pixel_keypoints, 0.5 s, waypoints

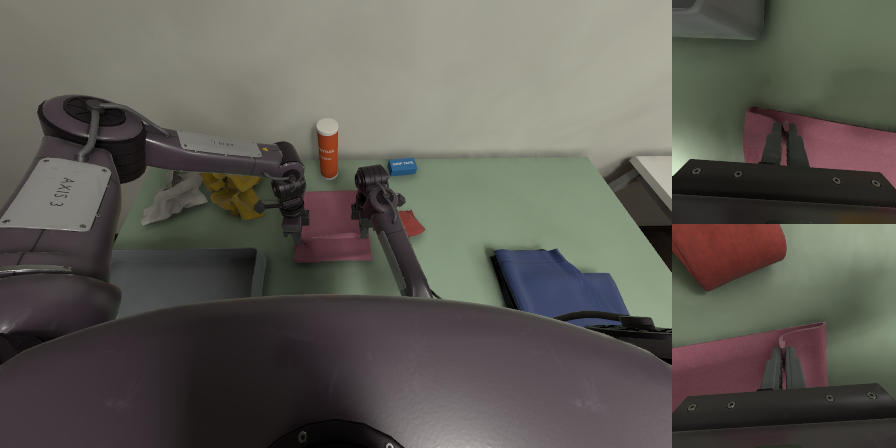R 89 31 720, 0 70 72, 1 72 -70, 4. L -121 49 714, 0 70 71, -1 -71 70, 6. Base. Head 0 62. Camera 694, 0 -47 -88

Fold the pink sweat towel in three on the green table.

R529463538526506519526510528 L457471536463510527462521515 B500500500
